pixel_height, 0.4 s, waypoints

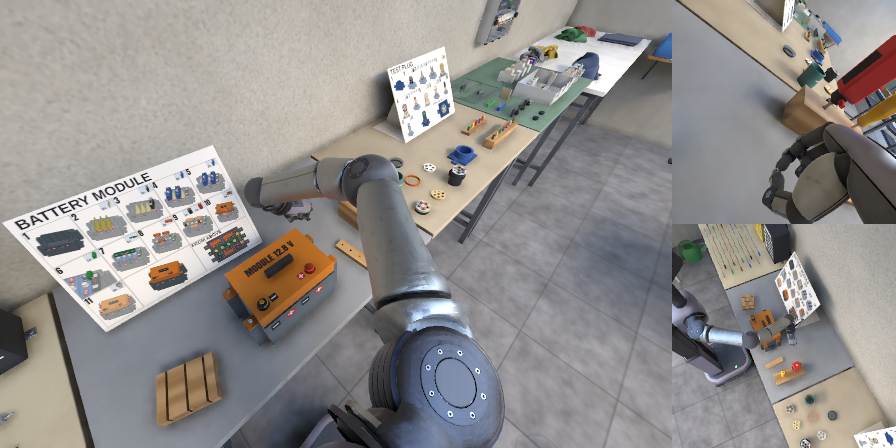R -107 582 533, -7 99 12, 89 1 45, 0, tips 14 28 91, 16 45 92, 6 37 55, -8 35 49. Base. Head -48 49. Camera 645, 0 75 66, 100 0 0

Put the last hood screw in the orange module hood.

R298214082500500500501t501504498i500496498m500500500r500500500 B500500500 E501500
